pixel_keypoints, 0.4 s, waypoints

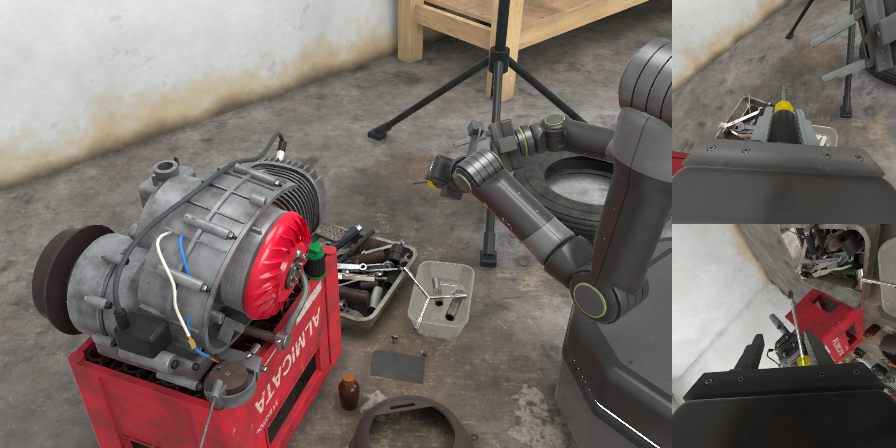R 279 -144 1580, -96 26 9, 26 96 -6, 58. L 212 -93 1455, -18 -2 98, 94 30 18, 31. Camera 1117, -4 -82 -58

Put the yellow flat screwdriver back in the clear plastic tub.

R678379500 L613400557607414551599407557
